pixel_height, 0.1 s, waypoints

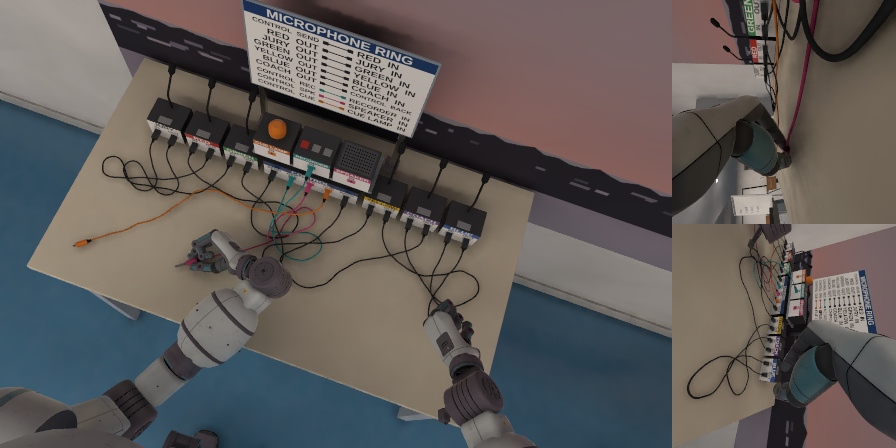R 361 1263 235, 54 70 46, -65 0 76, 11, tips 21 35 153, 23 80 155, 9 54 92. L -261 1462 413, -80 57 -19, 30 11 -95, 0, tips 19 -46 153, 24 -75 156, 9 -54 85. Base. Camera 1477, 7 94 34, 100 -7 0

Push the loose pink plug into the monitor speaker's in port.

R458317215500499501499t499500500i500500500m500500500 L195260013499501500500t502492498i502512497m500500497 B500500500
